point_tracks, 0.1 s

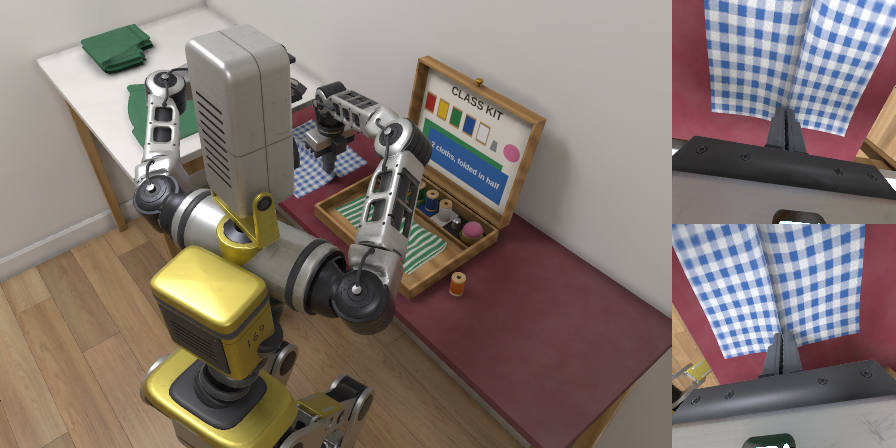R -18 -142 1425, -5 64 77, 80 -43 41, 2. L -137 -255 1544, 10 77 63, -81 43 -40, 2. Base. Camera 934, -3 -71 -70
0: (329.6, 127.9, 1.333)
1: (324.1, 167.0, 1.421)
2: (331.2, 163.5, 1.430)
10: (276.2, 86.2, 1.468)
11: (280.1, 128.9, 1.540)
12: (286.9, 125.9, 1.548)
base: (0.000, 0.000, 0.000)

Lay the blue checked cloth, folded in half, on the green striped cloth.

0: (327.4, 112.7, 1.296)
1: (322.0, 153.6, 1.384)
2: (328.8, 150.4, 1.393)
10: (272.5, 71.8, 1.432)
11: (276.5, 116.3, 1.503)
12: (283.7, 113.3, 1.512)
